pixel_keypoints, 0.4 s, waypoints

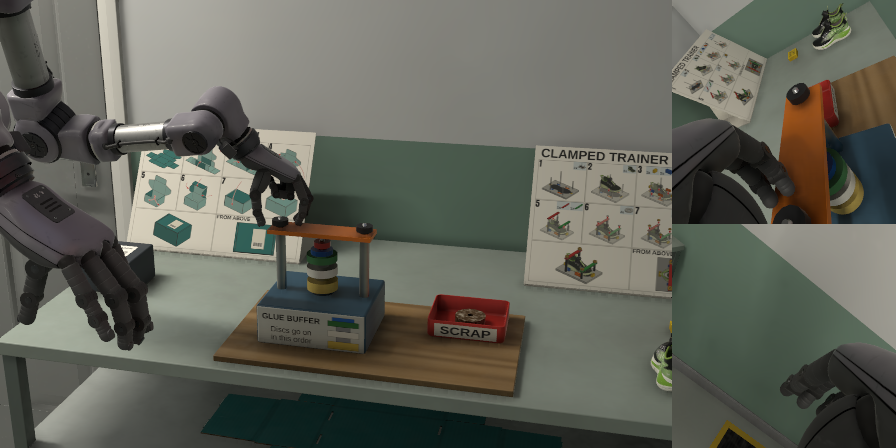R -240 90 879, 0 94 33, 97 8 -23, 96, tips 15 -12 123, 26 105 124, 5 106 125, -16 106 122, -40 102 103. L -101 -11 1672, 0 94 33, -98 6 -18, 51, tips 15 -14 124, 23 -80 125, 5 -80 125, -11 -40 64, -27 -37 57. Base. Camera 763, 0 -94 -33

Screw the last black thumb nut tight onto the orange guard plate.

L442386498425484498461480498t500500500m500501500r500500502l500500501 B500500500
